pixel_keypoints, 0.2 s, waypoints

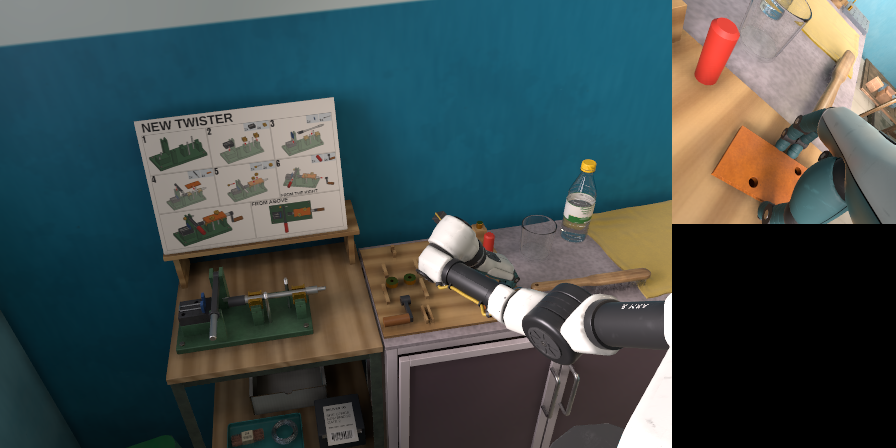R 342 152 1261, 7 80 59, 96 -21 17, 54, tips 15 12 124, 24 80 126, 6 81 125, -10 40 66, -21 39 60. Base. Camera 911, -7 -81 -59

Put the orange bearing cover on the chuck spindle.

R656538500639604501663595499t501512499i499494499m500494499r500500497l500500497 B500500500
